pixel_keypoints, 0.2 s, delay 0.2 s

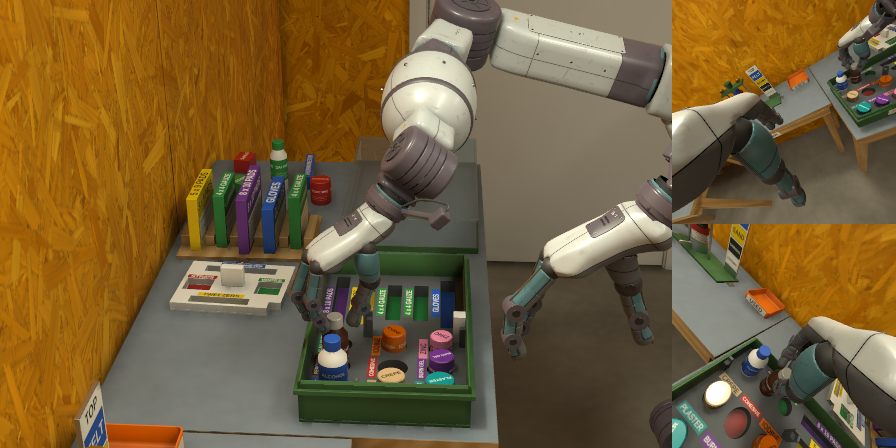R 2 133 1544, -3 89 45, -97 8 -24, 25, tips 22 35 153, 30 80 154, 5 82 155. L 271 123 1194, 2 90 44, 100 -4 3, 119, tips 21 14 152, 30 -130 154, 6 -130 154. Base. Camera 913, -2 -90 -44

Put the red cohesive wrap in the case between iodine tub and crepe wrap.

R503515499517623499483628498t499497500i500503500m501501500 L749520500 B500500500
